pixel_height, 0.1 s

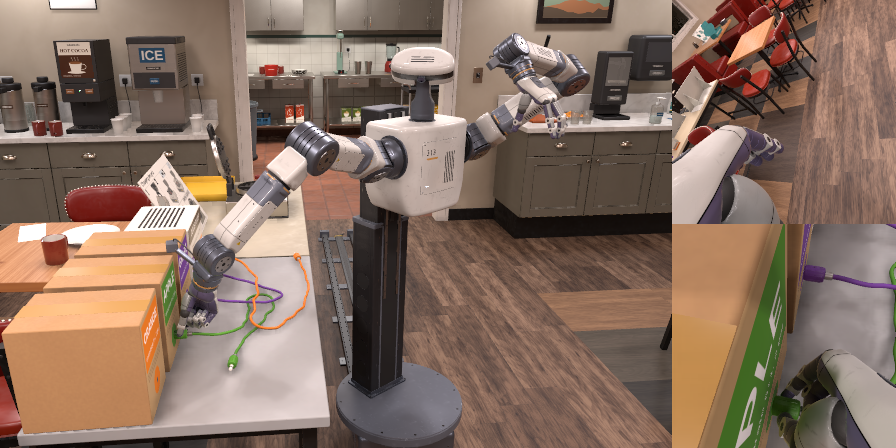R -369 677 1178, -46 78 -43, 3 50 86, 0, tips 10 47 119, 14 75 126, 7 45 63, -10 43 56, -22 42 50. L 515 266 1488, 0 100 0, -63 0 78, 96, tips 15 12 123, 21 -106 124, 4 -106 125, -13 -107 122, -28 -104 102. Base. Camera 739, 0 33 94, 100 0 0

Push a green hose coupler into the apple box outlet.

R179331062500499501500t509523487i510449477m500500500r500500500l500500500 L533130473500500500500 B500500500
